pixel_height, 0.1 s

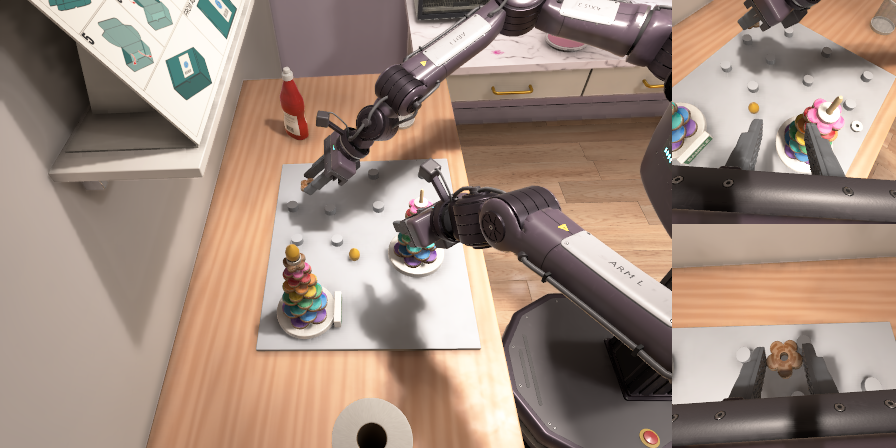R -110 727 724, -71 70 -2, -3 0 100, 36. L 88 655 541, -36 71 61, 86 0 51, 42. Camera 856, -6 77 64, 100 7 0

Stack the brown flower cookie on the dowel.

R325176160500488499495 L390228170500502500500
